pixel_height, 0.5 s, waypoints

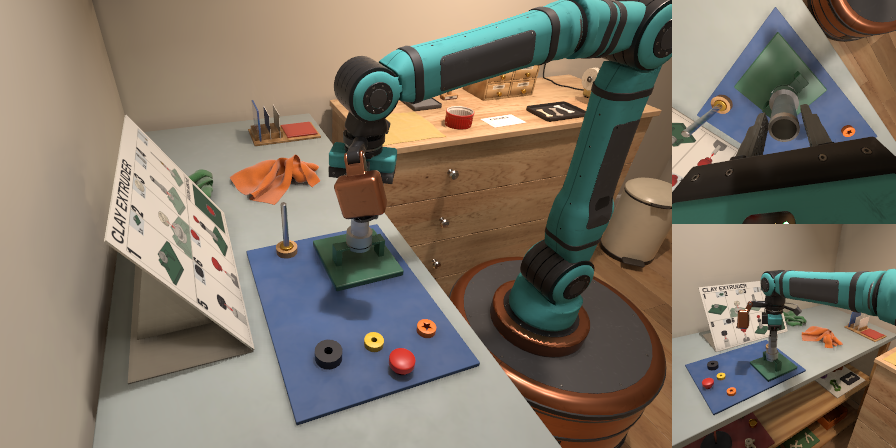R 49 439 666, 0 100 0, 98 0 -22, 46. Camera 578, 0 58 82, 100 -1 0

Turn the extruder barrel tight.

R359208139500386499500
